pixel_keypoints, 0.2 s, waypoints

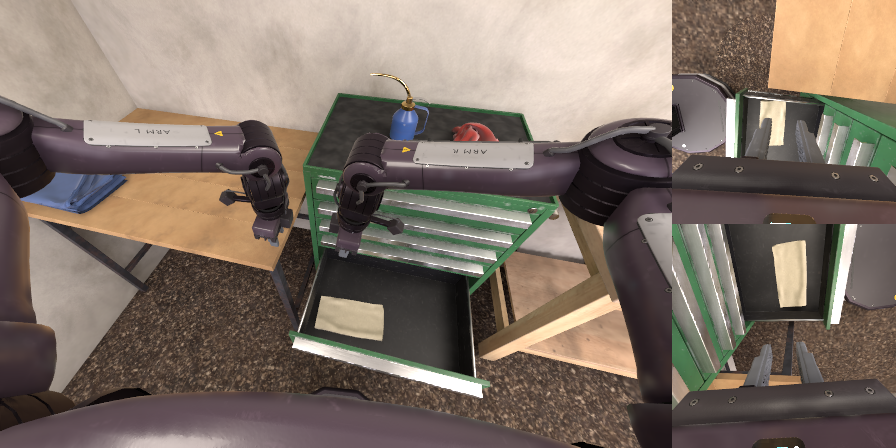R 22 54 641, -11 52 85, -19 83 -53, 30. L -151 30 661, -8 52 85, 18 -83 52, 30. Base. Head 6 52. Camera 1455, 0 -62 -79

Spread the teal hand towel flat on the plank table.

R516493499509518499506545499 L434476499443504499437529499 B507548508 E501500
